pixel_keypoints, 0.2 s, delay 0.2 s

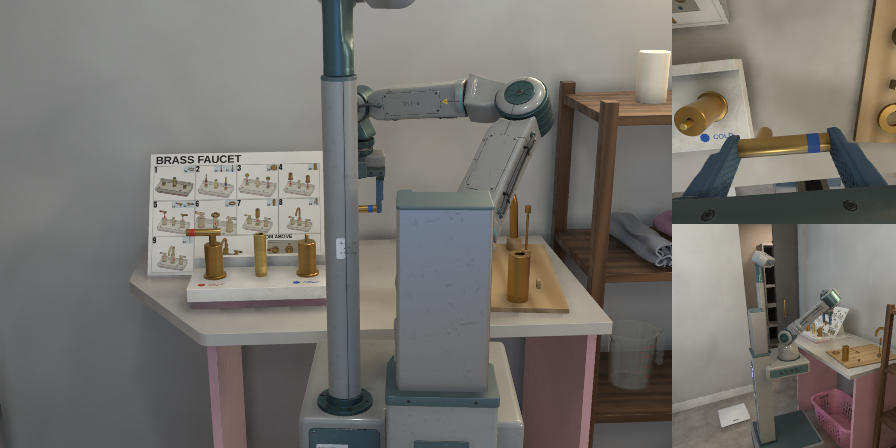R 50 -37 1826, 3 94 34, 100 -3 0, 74. Base. Camera 706, -2 -96 -29

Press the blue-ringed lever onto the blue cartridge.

R481395502462476501502474503 B500500500
